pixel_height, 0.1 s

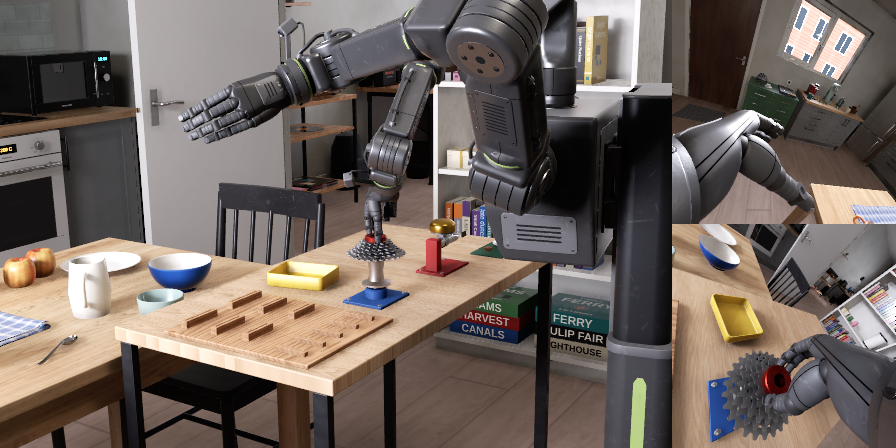R 67 442 1762, 0 100 0, -13 0 99, 36, tips 13 15 105, 21 64 105, 6 64 105, -9 36 47, -18 35 43. L -184 144 1275, -83 45 34, 37 0 93, 81, tips 13 10 103, 18 -89 104, 3 -89 105, -11 -90 102, -24 -88 86. Base. Camera 567, -1 23 97, 100 3 0

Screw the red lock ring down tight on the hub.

R375234125501546500499t499500500i499500500m499501500r500499501l500500500 L205114424500500500500 B500500500
